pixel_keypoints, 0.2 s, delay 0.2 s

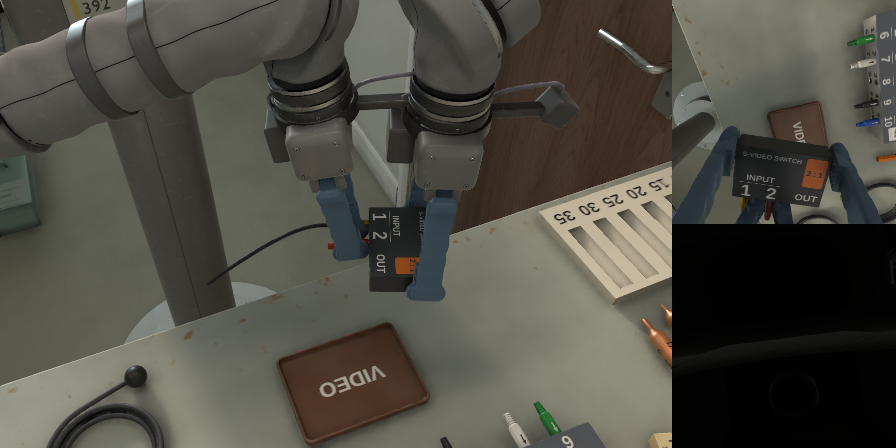R 13 14 642, 19 70 69, 1 70 -71, 9. L 84 20 637, -2 68 73, -3 73 -68, 89. Camera 666, -1 -68 -73

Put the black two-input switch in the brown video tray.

R481373500503505497504532502 L596386499580588505575472495
